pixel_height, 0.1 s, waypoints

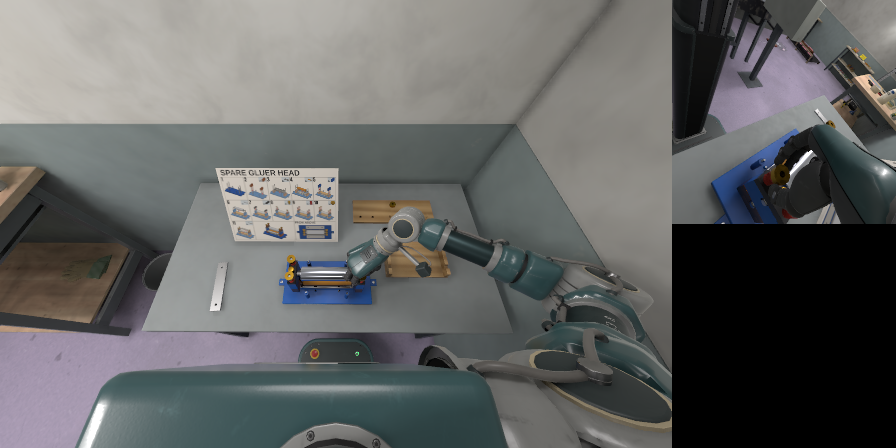R 73 635 197, 0 100 0, -89 0 -45, 23, tips 15 27 124, 24 65 126, 6 66 125, -10 40 66, -22 40 59. Base. Head 0 60. Camera 797, 0 86 50, 100 0 0

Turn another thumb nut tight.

R361275162499423500481t501516495i498491497m500492497r500501498l501500499 B500500500 E496499
